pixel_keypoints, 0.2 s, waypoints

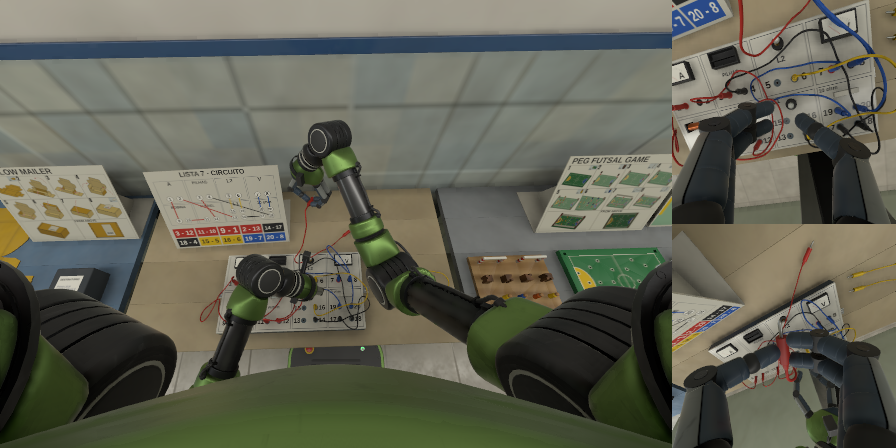R -72 -62 758, 3 65 76, 93 26 -26, 6, tips 0 -12 128, 12 11 131, -12 12 130. L -91 175 737, -2 22 97, 95 30 -5, 23, tips 0 21 145, 12 -19 147, -12 -19 147. Base. Head 0 62. Camera 905, 0 -47 -88

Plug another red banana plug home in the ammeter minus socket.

R448446573467490546471491543t500504498i500496498m500495498 L438574489459543486442532477t500500500i500500500m500500500 B500500500
